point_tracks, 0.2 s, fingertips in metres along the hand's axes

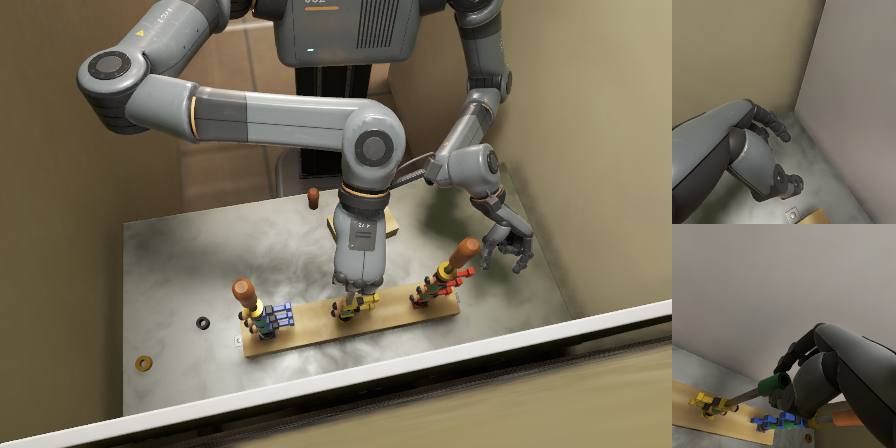R 31 78 615, -15 42 89, -1 90 -43, 8, tips 17 27 123, 25 59 125, 6 45 64, -14 43 56. L 338 81 837, -12 91 39, -98 -6 -17, 29, tips 17 -15 123, 26 -78 125, 6 -43 75, -13 -40 66. Camera 949, 4 -41 -91
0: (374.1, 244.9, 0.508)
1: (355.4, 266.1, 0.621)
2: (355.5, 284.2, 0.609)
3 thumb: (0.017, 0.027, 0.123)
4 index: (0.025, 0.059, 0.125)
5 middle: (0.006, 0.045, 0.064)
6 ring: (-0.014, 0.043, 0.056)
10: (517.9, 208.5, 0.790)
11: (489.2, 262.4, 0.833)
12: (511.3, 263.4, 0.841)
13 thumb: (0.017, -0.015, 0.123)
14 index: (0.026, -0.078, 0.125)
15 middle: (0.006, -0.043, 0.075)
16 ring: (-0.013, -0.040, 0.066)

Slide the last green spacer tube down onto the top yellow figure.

0: (358.4, 249.1, 0.512)
1: (353.6, 270.3, 0.626)
2: (353.7, 283.0, 0.618)
3 thumb: (0.020, 0.043, 0.119)
4 index: (0.024, 0.044, 0.119)
5 middle: (0.006, 0.045, 0.063)
6 ring: (-0.013, 0.043, 0.056)
10: (517.4, 208.4, 0.789)
11: (488.7, 262.2, 0.832)
12: (510.8, 263.3, 0.841)
15 middle: (0.006, -0.044, 0.074)
